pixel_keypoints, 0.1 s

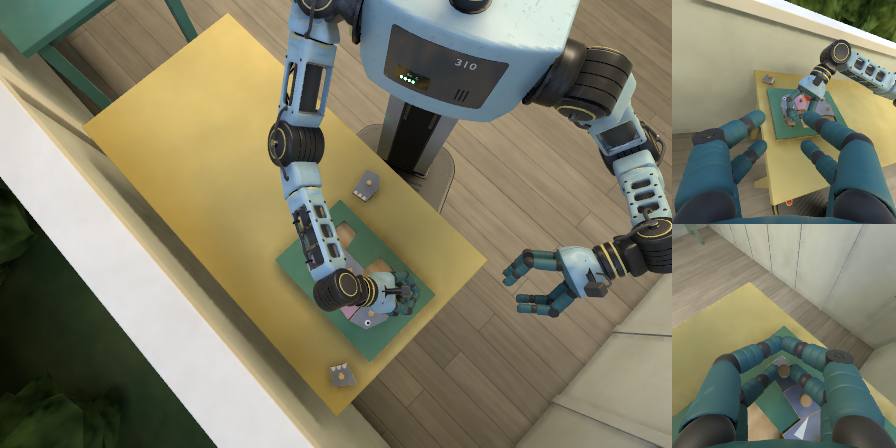R 163 156 886, 74 15 66, 1 97 -23, 0, tips 19 -7 128, 19 4 127, -19 12 130, -19 -12 130. L 330 118 717, -80 39 46, -48 -87 -10, 38, tips 19 27 131, 19 -27 131, -19 -27 131, -19 27 131. Base. Camera 976, -1 -22 -97

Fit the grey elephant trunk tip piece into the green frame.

R535600504571596504572609504t500510495i500485491m500475486r500525486 L751562500674577500685614500t500500500i500500500m500500500r500500500 B500500500
